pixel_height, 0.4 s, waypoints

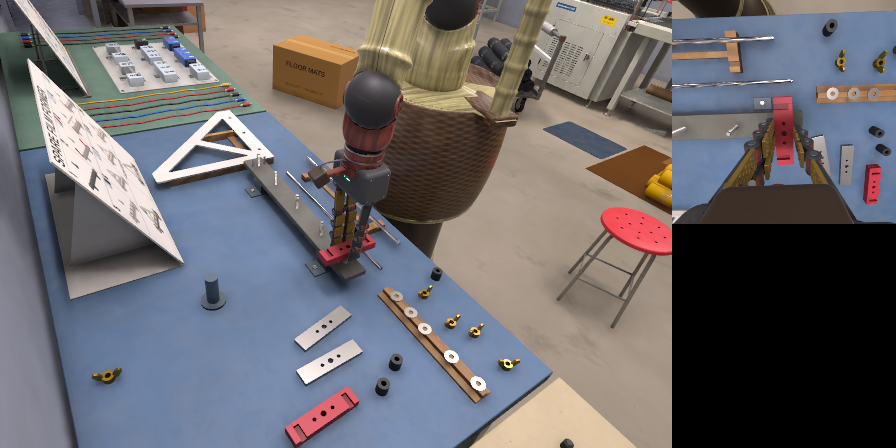R 80 515 586, 0 100 0, 56 0 -83, 27. Base. Camera 605, 7 63 78, 99 -11 0

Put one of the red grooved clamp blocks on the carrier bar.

R347247079501502500491 B500501500
